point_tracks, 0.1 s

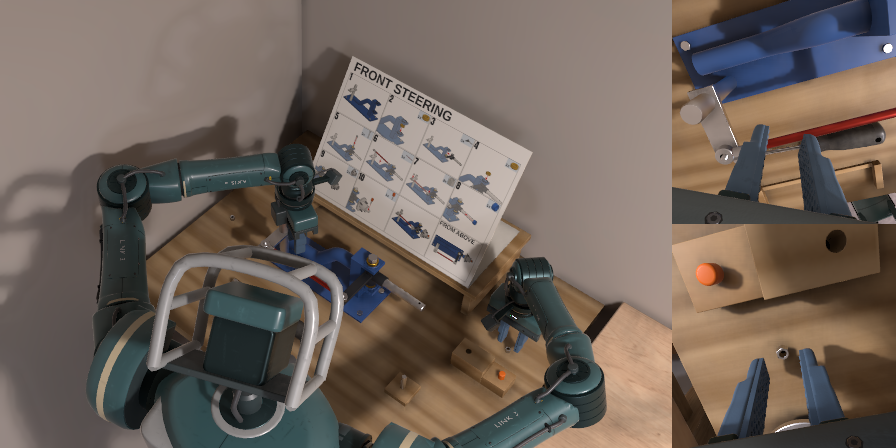R 339 225 1793, -3 65 76, -77 -50 39, 26. L -77 33 1799, -3 66 76, 38 71 -60, 26. Base. Camera 1533, 2 -65 -76
0: (521.2, 303.2, 1.702)
1: (520.0, 345.8, 1.784)
2: (499.8, 332.8, 1.802)
10: (295.0, 198.2, 1.709)
11: (299.6, 248.3, 1.786)
12: (291.3, 231.5, 1.813)
base: (0.000, 0.000, 0.000)

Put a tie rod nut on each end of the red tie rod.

0: (521.2, 303.3, 1.702)
1: (520.0, 345.9, 1.784)
2: (499.9, 332.9, 1.802)
10: (282.4, 185.4, 1.724)
11: (292.1, 233.5, 1.805)
12: (275.3, 221.4, 1.825)
